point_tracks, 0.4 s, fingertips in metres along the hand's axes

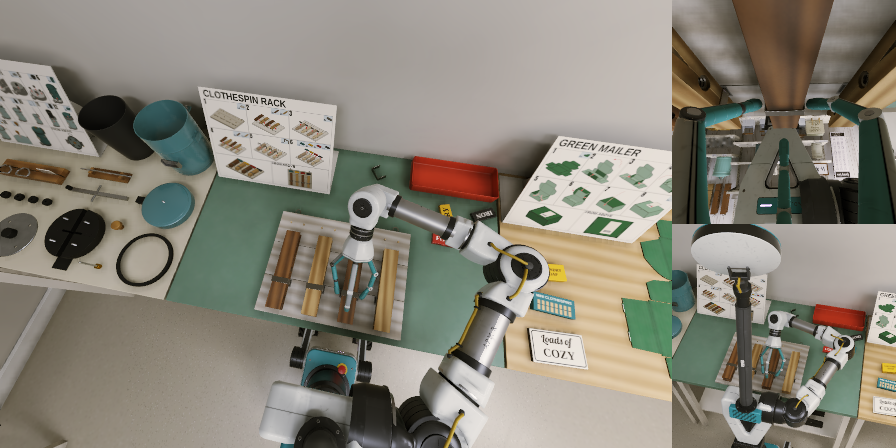R 36 214 725, -13 90 41, 77 36 -54, 68, tips 0 -41 199, 36 21 199, -35 20 199. Base. Camera 1634, 0 -36 -93
0: (354.4, 262.2, 0.676)
1: (335.9, 289.4, 0.749)
2: (360.2, 305.2, 0.701)
3 thumb: (0.000, -0.041, 0.199)
4 index: (0.036, 0.021, 0.199)
5 middle: (-0.035, 0.020, 0.199)
base: (0.000, 0.000, 0.000)

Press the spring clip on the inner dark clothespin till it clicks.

0: (354.4, 264.8, 0.640)
1: (335.9, 287.7, 0.727)
2: (360.5, 305.6, 0.683)
3 thumb: (0.000, -0.041, 0.200)
5 middle: (-0.035, 0.020, 0.200)
